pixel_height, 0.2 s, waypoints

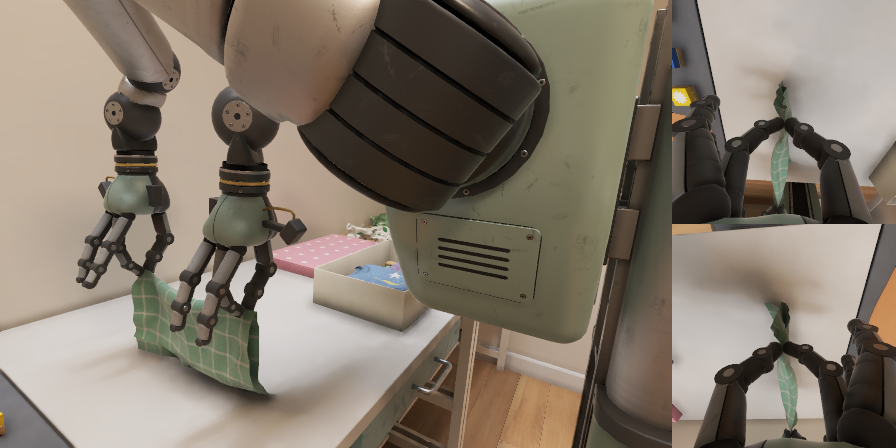R -112 202 456, -3 100 4, -54 2 -84, 0, tips 0 -11 144, 23 77 145, 0 6 146, -23 77 145. L -303 198 581, 2 100 -2, 55 0 84, 0, tips 0 9 145, 23 -78 145, 0 -7 147, -23 -89 140. Base. Camera 352, 1 19 98, 100 -5 0

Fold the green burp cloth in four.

R246306143499500501501t500513494i500501500m500479488r500500500 L147267146499500501501t500484492i500500500m500523488r500500500 B500500500
